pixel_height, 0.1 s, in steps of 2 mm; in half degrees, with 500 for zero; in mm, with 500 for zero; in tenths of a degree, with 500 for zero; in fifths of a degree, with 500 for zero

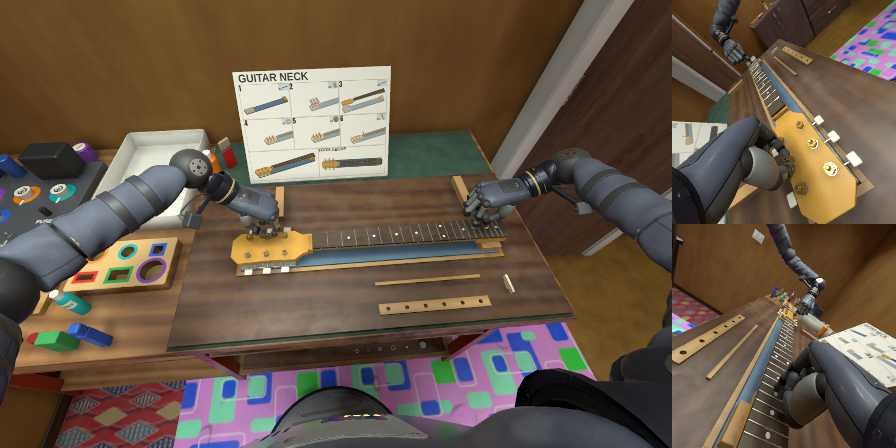R 326 560 403, -32 94 -12, -94 -33 -6, 0, tips 21 43 81, 18 41 122, 6 43 75, -10 40 66, -22 39 60. L -165 569 384, 0 100 0, -100 0 -1, 1, tips 15 -36 123, 16 -58 124, 6 -44 63, -10 -41 57, -21 -41 51. Base. Head -9 54. Camera 1491, 0 81 59, 100 0 0

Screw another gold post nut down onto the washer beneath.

R471225464500500500501t500501500i500499499m500500500r500500500l499500500 L266233461500544500499t500490497i501509497m500499499r500498499l500500500 B500500500
